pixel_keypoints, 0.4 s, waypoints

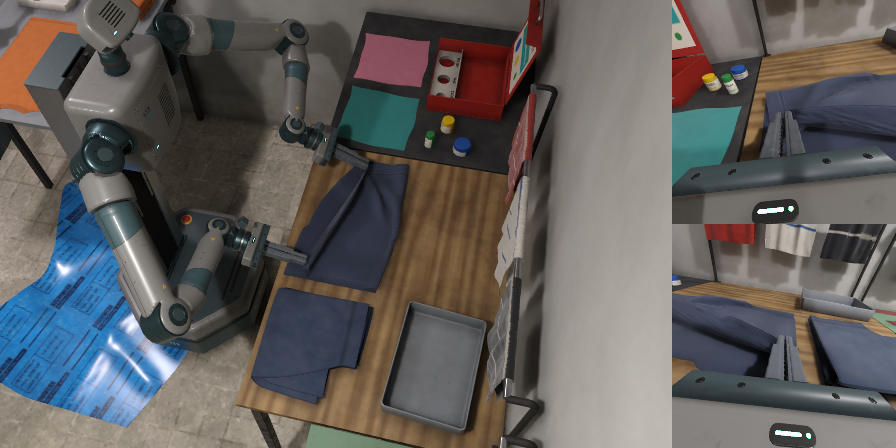R -99 104 1823, 95 30 9, -22 82 -53, 2. L 91 -196 2015, 89 40 24, -22 82 -53, 6. Base. Camera 2436, -2 -54 -84

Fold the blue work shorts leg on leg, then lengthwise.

R422538513461549505461556507 L492387503524417501527403504 B500500500
